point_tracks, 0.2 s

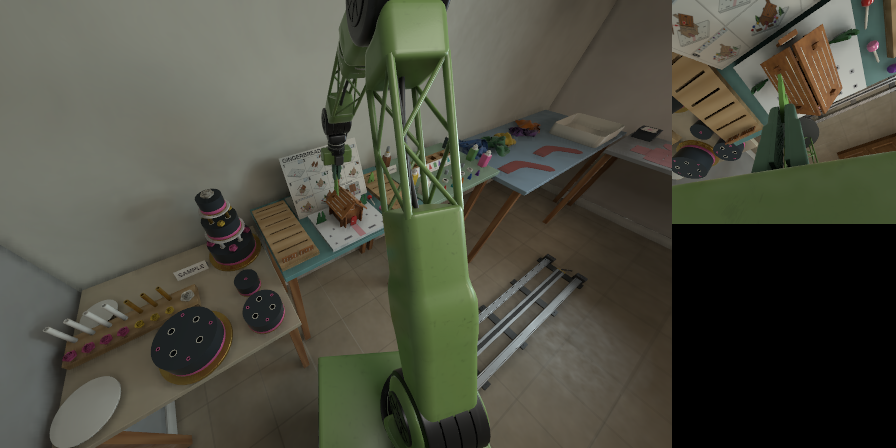R 2 -188 947, 1 70 72, 96 -21 20, 5. Base. Camera 1633, 0 -70 -71
0: (335.3, 152.3, 0.861)
1: (332.5, 179.0, 0.944)
2: (338.2, 178.0, 0.949)
base: (0.000, 0.000, 0.000)

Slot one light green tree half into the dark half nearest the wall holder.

0: (326.2, 161.3, 0.866)
1: (325.0, 187.2, 0.949)
2: (329.3, 185.9, 0.955)
